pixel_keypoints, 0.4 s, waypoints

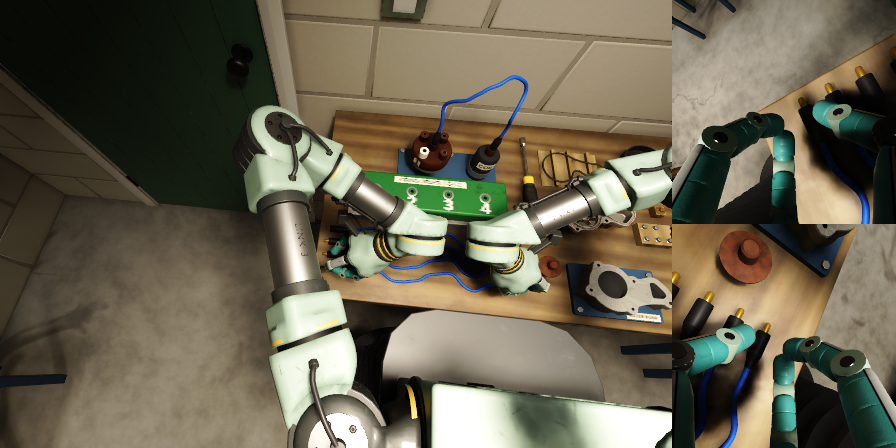R 405 129 730, 61 43 66, -10 88 -47, 18, tips 0 -34 146, 7 4 146, -8 4 147. L -4 90 749, -62 31 72, 11 -87 47, 18, tips 0 34 147, 8 -4 147, -7 -4 146. Base. Camera 796, -1 -38 -93

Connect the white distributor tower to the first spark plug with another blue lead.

R661573550672590549674610554t500500500i499500500m500500499 L538553546505563545503582550t500500499i500500499m501500500 B500500500
